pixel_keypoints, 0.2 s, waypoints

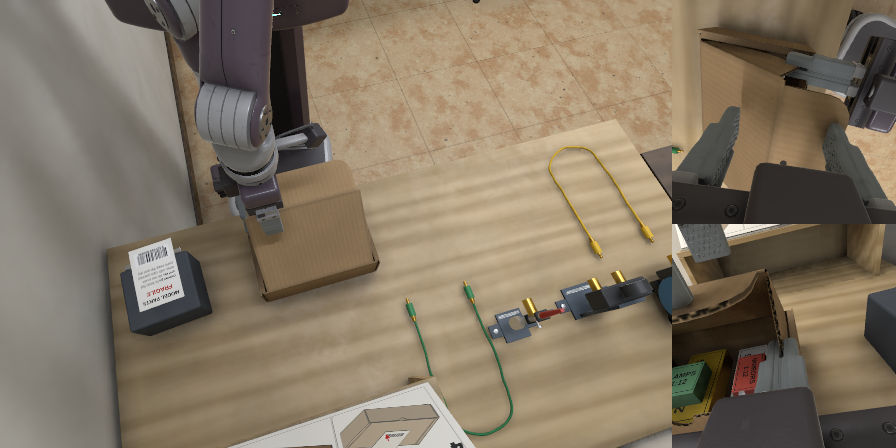R -150 4 680, 26 95 -19, -96 25 -9, 2. L -109 -32 598, -2 36 93, -28 -90 34, 76. Base. Camera 729, 2 -37 -93

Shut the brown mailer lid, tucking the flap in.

R402410499421500499412503500 L422436548427444539442525543
